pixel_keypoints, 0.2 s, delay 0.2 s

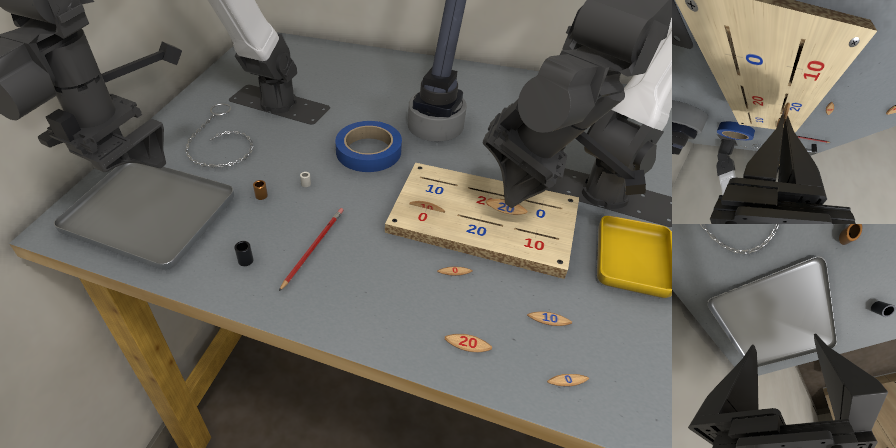R -277 -102 769, 6 69 72, 85 35 -40, 75. L 239 -33 729, -43 49 76, -40 64 -65, 3. Camera 568, -5 -71 -70

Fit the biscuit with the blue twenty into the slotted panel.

L714385530648468527651457523
